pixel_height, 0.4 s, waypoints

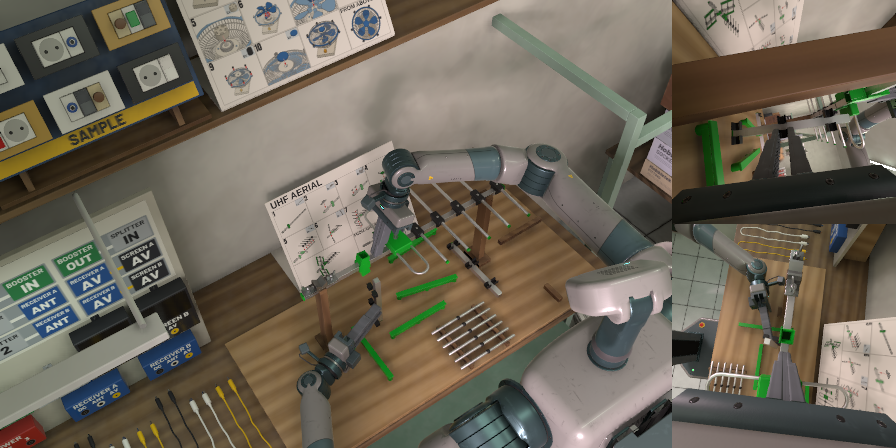R 14 1362 1046, -23 97 -13, -52 -1 85, 0. L 4 1548 986, 62 -10 78, -2 -99 -11, 14. Base. Camera 1666, -5 77 64, 100 6 0

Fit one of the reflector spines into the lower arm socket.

R376253286499500499500 L370304114499491486486 B500500500
